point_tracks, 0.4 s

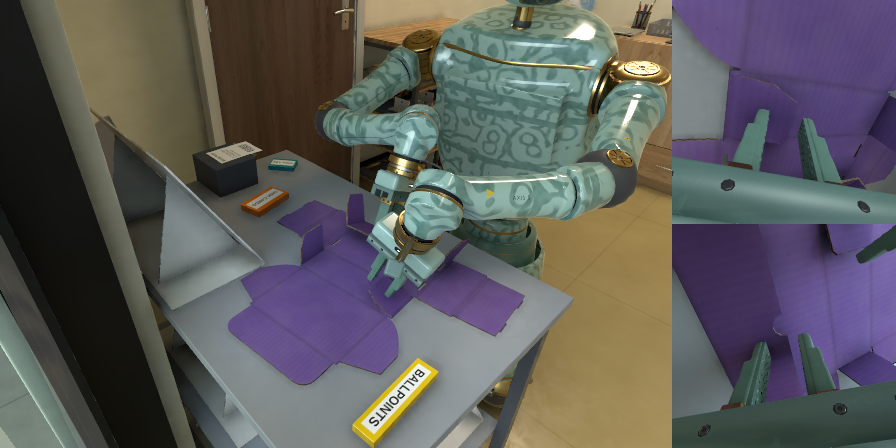R 93 18 872, -28 93 23, -60 2 -80, 29. L 81 99 762, -29 63 72, -71 -65 29, 30. Base. Camera 534, 0 -83 -55
0: (401.7, 174.0, 0.844)
1: (388.6, 231.8, 0.891)
2: (375.9, 232.7, 0.852)
10: (410.7, 238.0, 0.676)
11: (371.5, 270.6, 0.769)
12: (393.0, 290.5, 0.755)
base: (0.000, 0.000, 0.000)

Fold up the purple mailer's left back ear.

0: (401.2, 170.5, 0.838)
1: (390.9, 228.0, 0.894)
2: (375.5, 230.3, 0.848)
10: (412.7, 227.5, 0.662)
11: (373.4, 263.6, 0.756)
12: (400.4, 286.7, 0.736)
